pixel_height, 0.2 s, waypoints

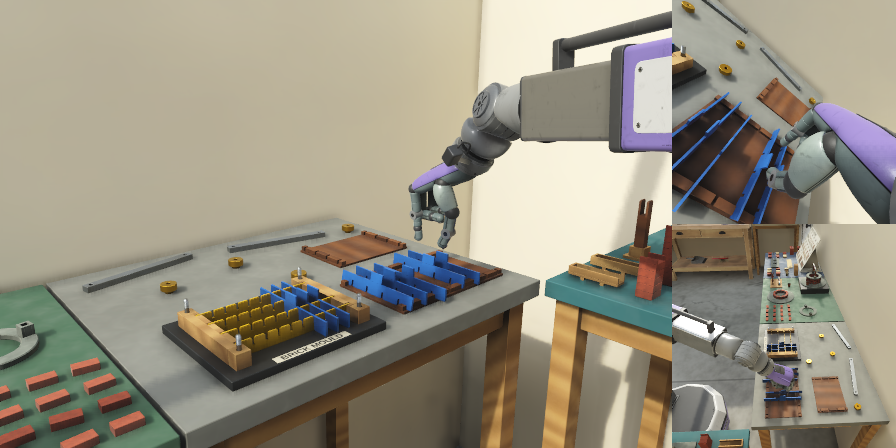R 147 271 881, 0 100 0, -63 0 78, 17, tips 15 22 122, 15 72 123, 6 36 86, -8 32 78, -19 32 70. Base. Camera 337, 0 27 96, 100 1 0

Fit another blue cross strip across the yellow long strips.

R429243054500500500492t500505500i501492499m500500500r500500500l500500500 B500500500
